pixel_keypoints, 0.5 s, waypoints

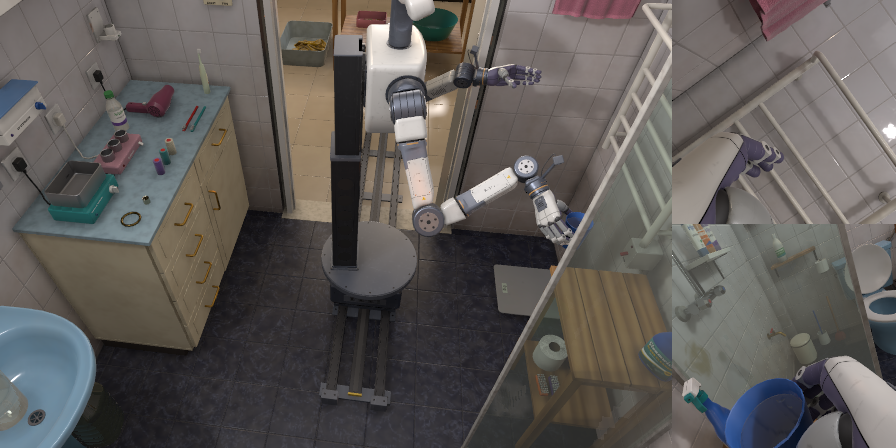R 683 16 1383, 80 58 11, -40 67 -62, 56, tips 15 9 124, 21 80 125, 4 80 125, -13 79 122, -27 83 109. L 662 -504 1692, 52 53 -67, -84 45 -30, 96, tips 15 12 123, 21 -106 124, 4 -106 125, -13 -107 122, -28 -104 102. Base. Camera 2054, -1 -68 -73

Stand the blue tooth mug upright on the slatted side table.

R739541528764552542769577547t501519498i500489499m500494499r500498500 L662267500 B500500500
